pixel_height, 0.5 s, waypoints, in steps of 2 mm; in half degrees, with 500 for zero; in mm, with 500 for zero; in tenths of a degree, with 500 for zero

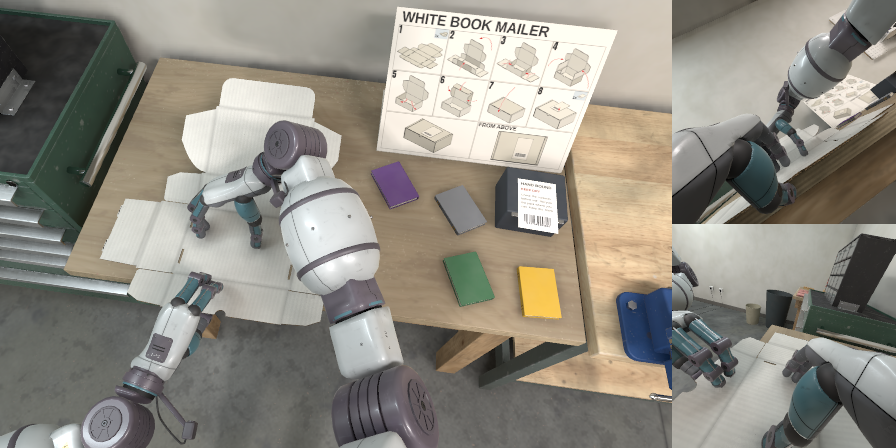R -200 802 395, -12 94 -33, -98 -6 20, 91, tips 23 2 154, 30 113 154, 6 114 155. L -221 810 262, 24 64 73, -21 77 -61, 28, tips 22 -33 153, 29 -81 155, 6 -82 154. Base. Camera 1698, 2 89 46, 100 -2 0

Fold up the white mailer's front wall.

R230238439499500503481t499511501i500492501m500495500 L208271472500499500491t500496499m500500500 B500500500
